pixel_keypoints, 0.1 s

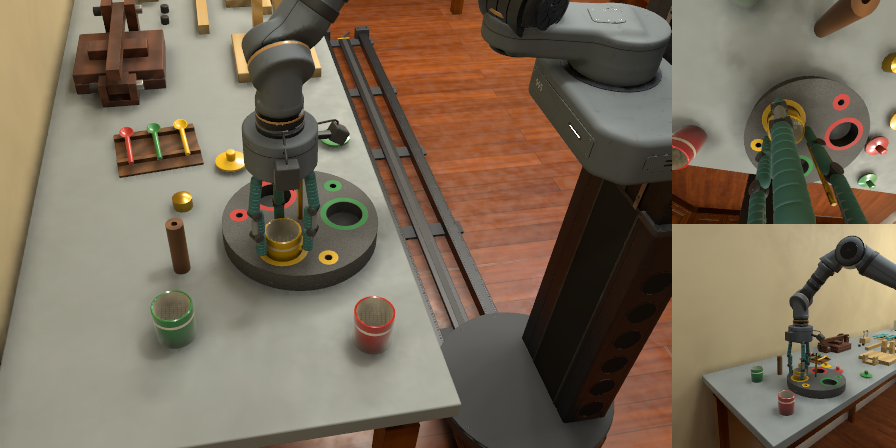R -80 17 1015, -3 74 68, -95 -24 22, 64. Base. Camera 1647, 3 -73 -68

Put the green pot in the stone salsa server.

R445421500477528498416503502
